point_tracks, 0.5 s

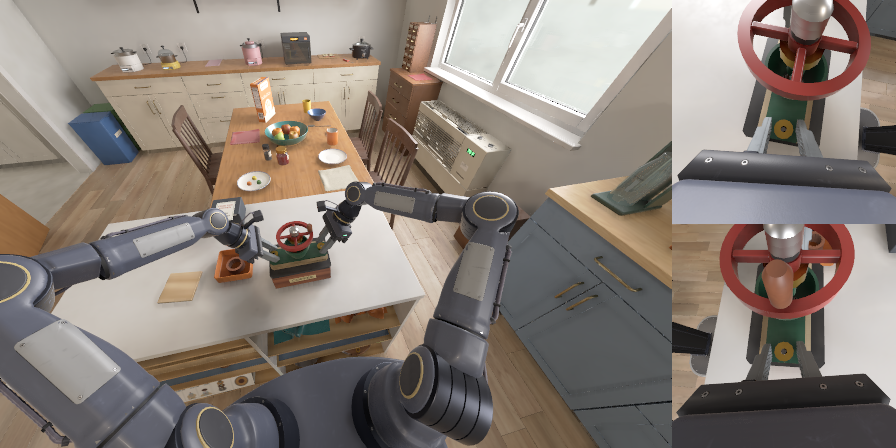R -48 70 750, -52 71 48, -35 -69 64, 35. L -201 95 726, 52 43 74, 33 69 -64, 35. Base. Camera 719, 0 -68 -73
0: (339.8, 218.4, 0.693)
1: (323.3, 250.3, 0.733)
2: (318.2, 238.0, 0.768)
10: (242.3, 238.2, 0.637)
11: (274.2, 259.1, 0.708)
12: (271.5, 245.9, 0.743)
base: (0.000, 0.000, 0.000)

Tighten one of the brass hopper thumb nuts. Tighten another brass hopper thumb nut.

0: (328.8, 210.2, 0.718)
1: (327.7, 247.0, 0.742)
2: (313.3, 241.3, 0.759)
10: (250.7, 248.8, 0.613)
11: (279.9, 255.6, 0.718)
12: (266.2, 249.3, 0.735)
